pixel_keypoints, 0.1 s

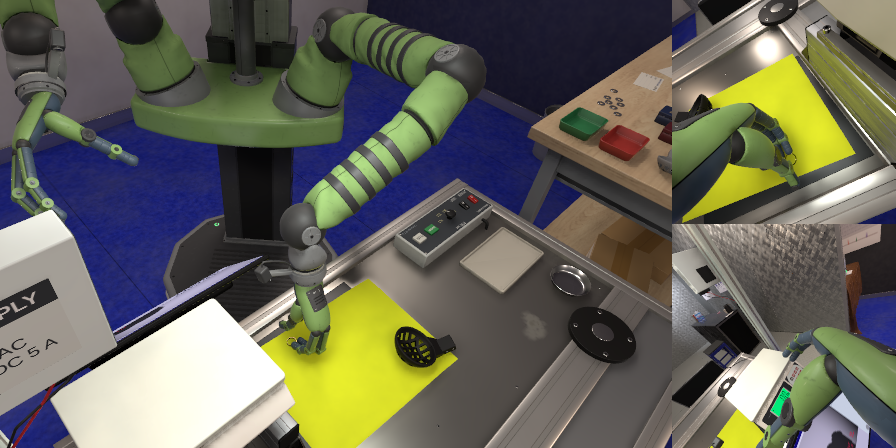R -346 -56 711, 68 71 20, -47 62 -63, 118, tips 15 -28 141, 23 110 144, 6 110 144. L -86 210 952, -39 52 76, -62 -76 21, 31, tips 15 -18 147, 23 -64 143, 6 -64 144. Camera 1625, 8 -72 -68

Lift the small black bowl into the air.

R195348500296402500222485500 L471618505443638506459670506t500500500i501500500m500500500
